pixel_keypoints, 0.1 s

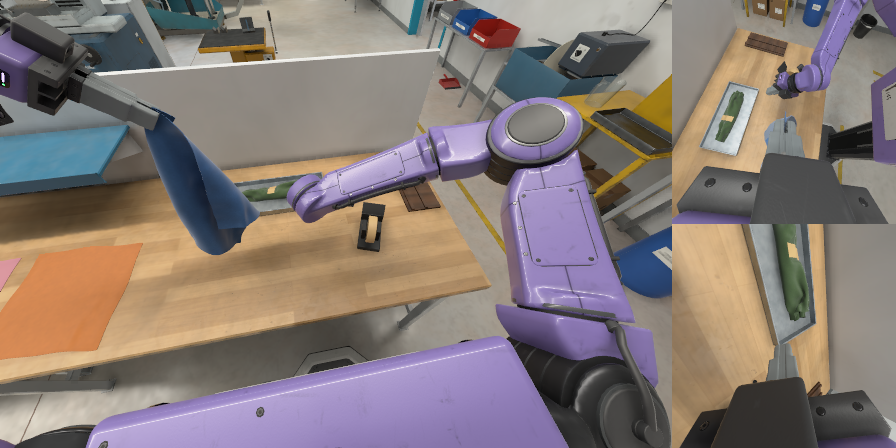R -72 -73 642, -12 -12 99, -13 -98 -13, 0. L -276 -158 327, 69 25 68, 26 79 -55, 3. Base. Head -10 55. Camera 623, 0 -57 -82

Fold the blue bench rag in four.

R474461500475468501474453499 L174242500310344496313330504 B500500500
